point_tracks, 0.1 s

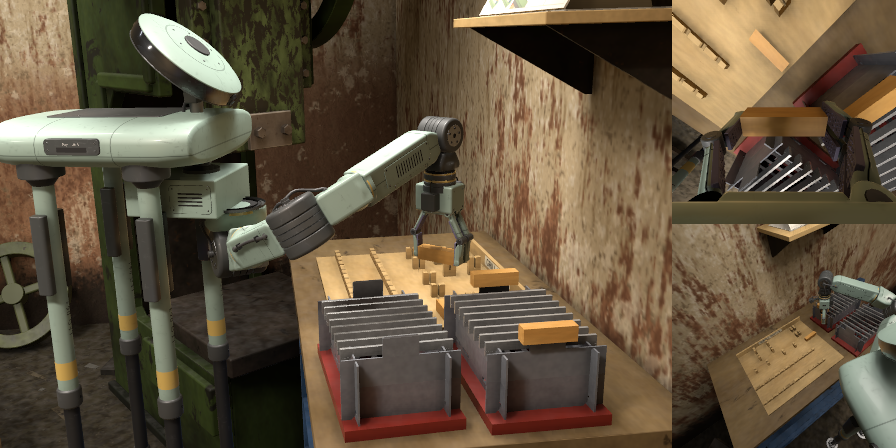R 212 61 1470, 3 97 26, 78 14 -61, 89. Base. Camera 630, -3 -97 -26
0: (438.8, 195.7, 1.439)
1: (416.0, 248.7, 1.503)
2: (462.2, 257.3, 1.437)
base: (0.000, 0.000, 0.000)

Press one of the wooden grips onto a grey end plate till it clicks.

0: (433.8, 199.9, 1.388)
1: (410.7, 255.9, 1.444)
2: (457.4, 262.5, 1.393)
